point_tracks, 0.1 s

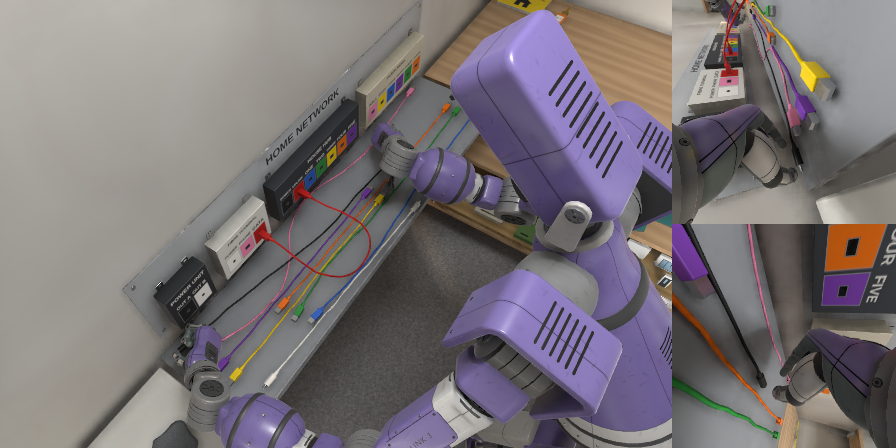R 165 -213 1395, 56 -12 82, -73 -55 41, 8, tips 15 30 124, 15 64 126, 6 44 74, -10 40 66. L -315 252 1115, -74 5 67, -41 76 -51, 21, tips 15 -21 124, 15 -72 125, 7 -43 74, -10 -40 65. Base. Camera 1077, -3 -57 -82
0: (375.6, 141.0, 1.296)
1: (402.5, 144.0, 1.389)
2: (394.0, 138.7, 1.401)
3: (0.015, 0.030, 0.124)
4: (0.015, 0.064, 0.126)
5: (0.006, 0.044, 0.074)
6: (-0.010, 0.040, 0.066)
10: (218.6, 350.0, 1.035)
11: (178.6, 352.2, 1.104)
12: (189.6, 335.0, 1.126)
13: (0.015, -0.021, 0.124)
14: (0.015, -0.072, 0.125)
15: (0.007, -0.043, 0.074)
16: (-0.010, -0.040, 0.065)
base: (0.000, 0.000, 0.000)

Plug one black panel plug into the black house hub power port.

0: (375.6, 140.9, 1.296)
1: (402.4, 143.9, 1.389)
2: (394.0, 138.6, 1.401)
4: (0.015, 0.064, 0.125)
10: (219.8, 352.1, 1.048)
11: (179.0, 353.5, 1.115)
12: (189.9, 336.4, 1.136)
16: (-0.010, -0.040, 0.066)
